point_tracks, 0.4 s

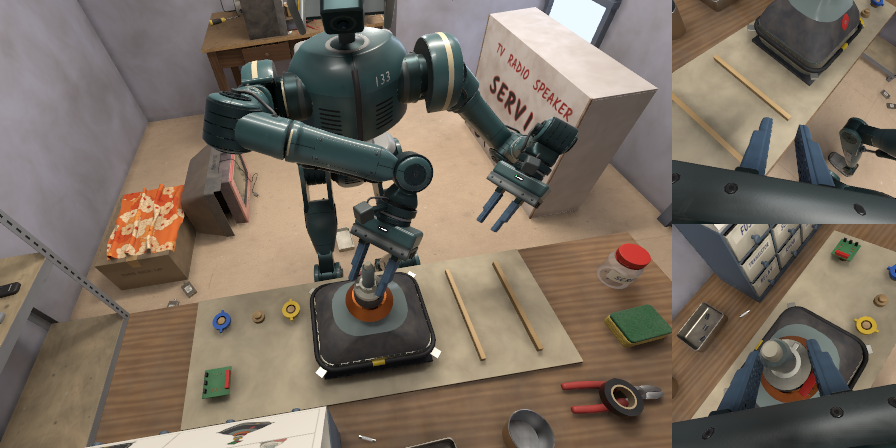R 57 103 620, -31 91 28, -80 -41 44, 47. L 335 -5 748, -49 82 30, -61 -57 55, 26. Base. Camera 760, -9 -64 -76
0: (390.4, 219.6, 0.587)
1: (382.7, 289.3, 0.605)
2: (351.4, 271.4, 0.635)
10: (524.8, 173.6, 0.711)
11: (479.7, 215.1, 0.760)
12: (497.5, 227.0, 0.735)
base: (0.000, 0.000, 0.000)

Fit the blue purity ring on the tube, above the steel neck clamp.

0: (392.2, 215.3, 0.585)
1: (384.5, 285.3, 0.603)
2: (353.1, 267.5, 0.633)
10: (524.8, 173.6, 0.712)
11: (479.7, 215.0, 0.760)
12: (497.6, 226.9, 0.735)
